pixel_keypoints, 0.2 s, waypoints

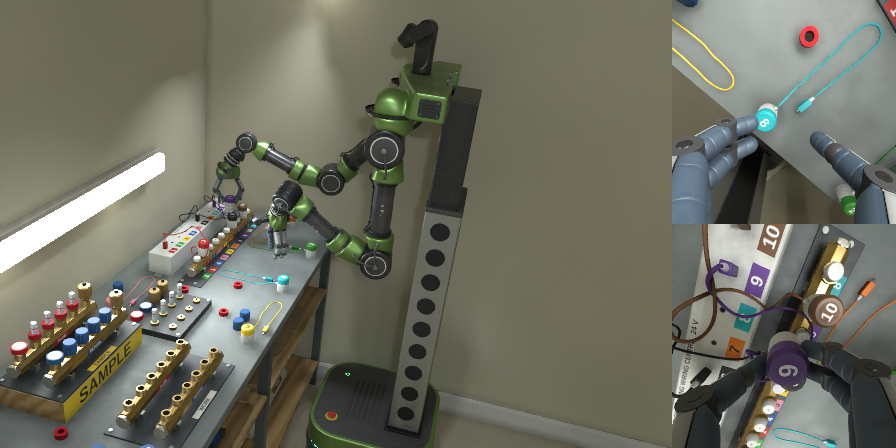R -409 -96 2442, -4 90 42, 97 -6 23, 27, tips 0 -21 144, 12 24 146, -12 23 146. L -202 86 2115, -10 90 42, -43 -42 80, 49, tips 0 34 145, 12 -32 146, -12 -33 146. Base. Camera 1119, 10 -90 -41

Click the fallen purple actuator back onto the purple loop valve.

R400428504396473505405472503t500533483i500466484m500468485 L441488500435529502443545498t500500500i500500500m500500500 B500500500
